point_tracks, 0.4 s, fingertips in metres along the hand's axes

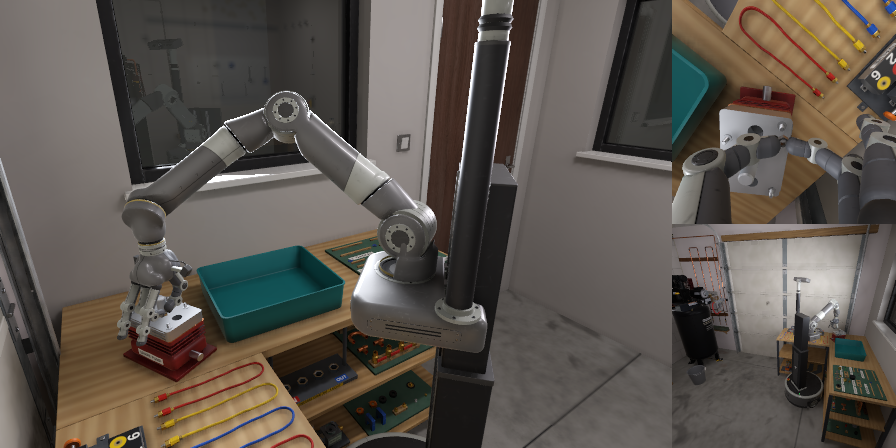R -440 229 987, 0 94 35, -38 33 -87, 6, tips 0 -16 158, 30 102 173, 0 13 160, -30 102 173. Base. Camera 753, 0 -94 -35
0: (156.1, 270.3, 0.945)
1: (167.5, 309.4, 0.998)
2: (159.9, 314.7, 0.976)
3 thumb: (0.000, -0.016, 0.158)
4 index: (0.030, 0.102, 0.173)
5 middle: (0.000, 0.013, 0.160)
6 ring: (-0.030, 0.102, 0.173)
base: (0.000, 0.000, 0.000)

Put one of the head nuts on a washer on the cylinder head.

0: (158.6, 277.9, 0.955)
1: (169.0, 316.8, 1.005)
2: (163.2, 321.0, 0.988)
3 thumb: (0.000, -0.014, 0.157)
4 index: (0.030, 0.101, 0.174)
5 middle: (0.000, 0.009, 0.158)
6 ring: (-0.030, 0.101, 0.174)
